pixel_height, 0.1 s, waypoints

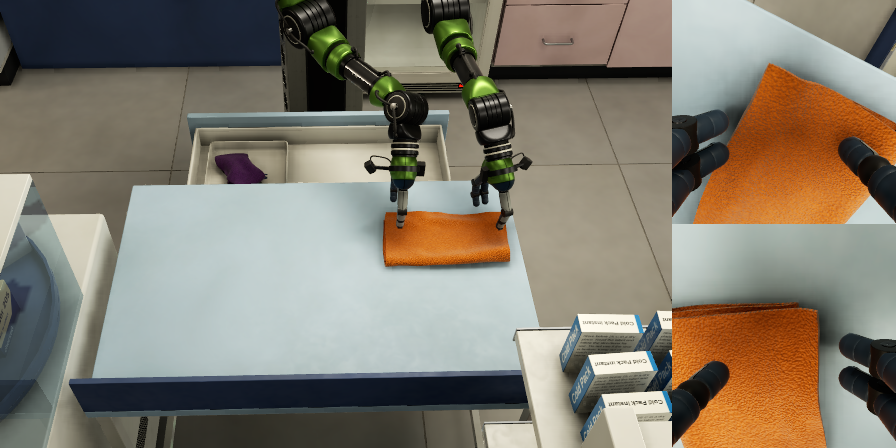R 148 1252 1126, -2 99 -11, 2 11 99, 69, tips 0 -44 146, 12 43 147, -12 43 147. L 354 1252 1119, -1 99 -12, 35 -11 -93, 69, tips 0 44 146, 12 -43 147, -12 -43 147. Base. Camera 1433, 0 76 65, 100 0 0

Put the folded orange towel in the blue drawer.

R400209179499499499501t500499500i500500500m500501500 L490212180499502499501i500500500m500500500 B500500500
